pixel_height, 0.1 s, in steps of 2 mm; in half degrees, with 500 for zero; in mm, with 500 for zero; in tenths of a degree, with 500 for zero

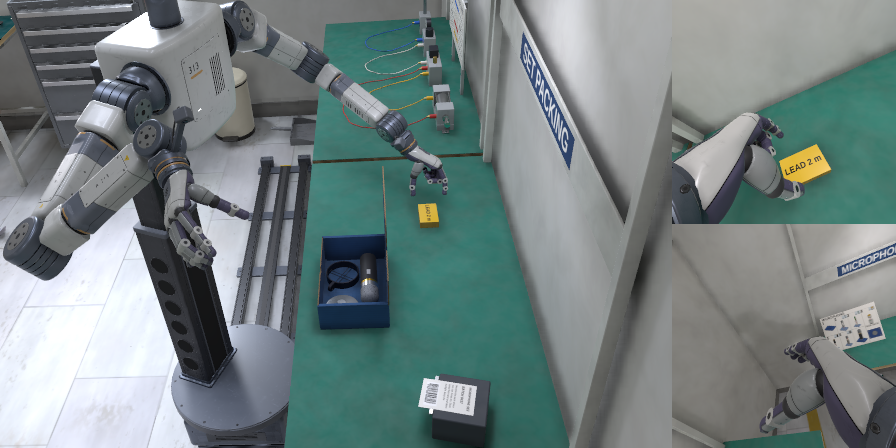R -230 682 851, 79 50 -34, -35 -8 -93, 96, tips 15 -12 123, 21 106 124, 4 106 125, -13 107 122, -28 104 102. L 189 1176 1609, -2 95 -31, -100 -1 2, 52, tips 15 -1 125, 15 -92 125, 6 -44 74, -10 -40 66, -22 -39 59. Base. Camera 2064, -5 62 78, 100 7 0

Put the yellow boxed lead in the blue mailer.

R224232691500500500500 L428190444500500499499t500500500i500500501m500500499r500500500l500500500 B500500500
